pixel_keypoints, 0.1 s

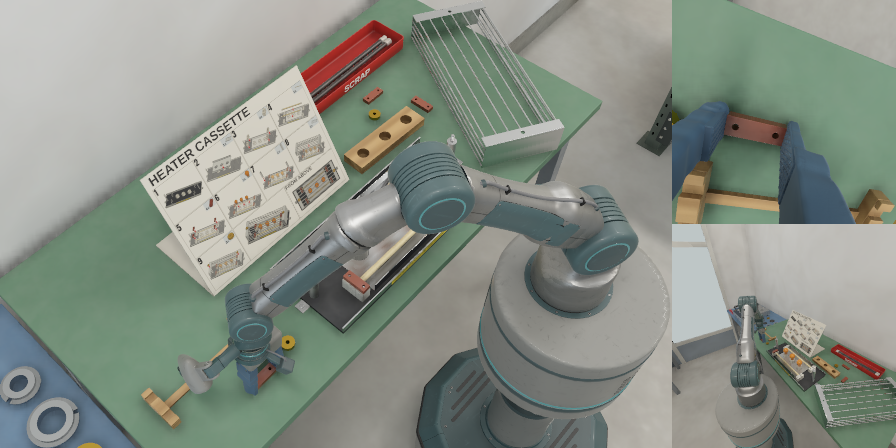R -160 308 1418, -6 65 76, -66 54 -51, 55. Base. Camera 1347, -2 -58 -82

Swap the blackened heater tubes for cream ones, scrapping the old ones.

R416690500429722499404755502 B500500500
